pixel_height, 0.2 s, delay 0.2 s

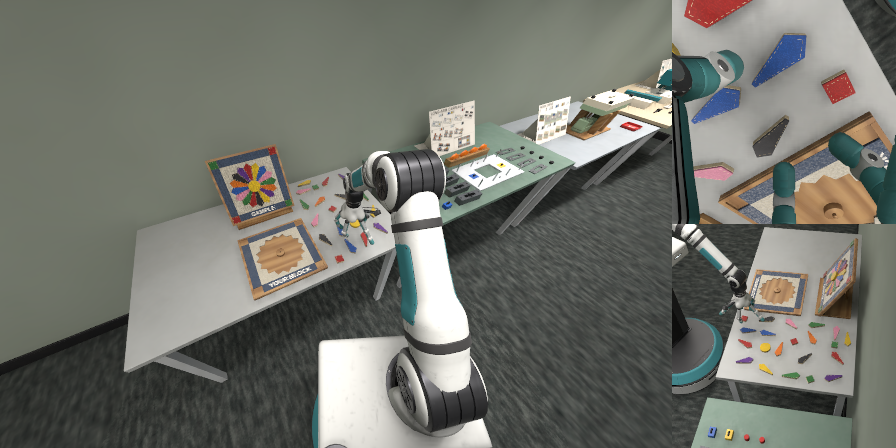R 68 752 631, 0 100 0, -91 0 -42, 76, tips 0 -54 147, 113 -36 129, 25 34 144, -25 34 144, -113 -36 129. Base. Camera 904, 0 75 66, 100 0 0

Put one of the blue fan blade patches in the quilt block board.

R351227153500500500477t500517492i500500499m494491488r506491488l500500499
